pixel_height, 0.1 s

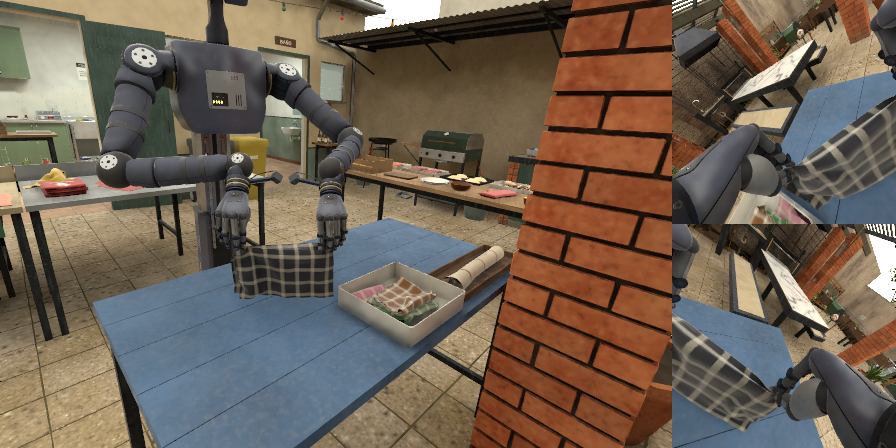R -227 335 791, 0 99 -16, 13 -16 -98, 0, tips 16 42 123, 22 48 125, 8 51 126, -13 46 122, -28 49 109. L -16 336 805, 1 98 -18, -2 18 98, 0, tips 14 -38 125, 22 -50 126, 2 -48 126, -13 -47 122, -27 -49 109. Base. Camera 529, 1 32 95, 100 -4 0

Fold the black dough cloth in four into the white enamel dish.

R237248194498500499501t505535479i496477488m497487493r500501500l500501500 L323249194499500501500t507457476i495524487m503512493r500500500l500500500 B500500500
